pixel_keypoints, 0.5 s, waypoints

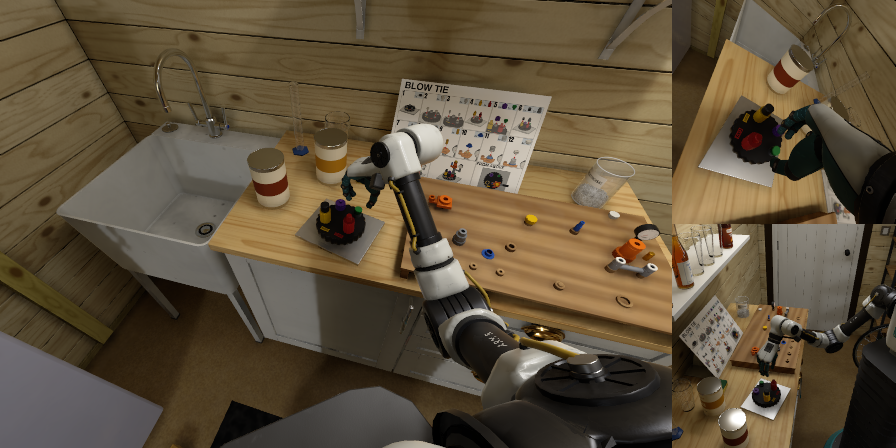R 60 -62 731, 1 63 78, -79 -47 39, 39, tips 15 20 124, 24 74 126, 6 74 126, -10 40 66, -22 40 59. Base. Head -21 48. Camera 1548, 0 -67 -75

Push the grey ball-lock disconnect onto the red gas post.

R620429471619489480590484462t500500501i500500500m500500500r500500500l501500500
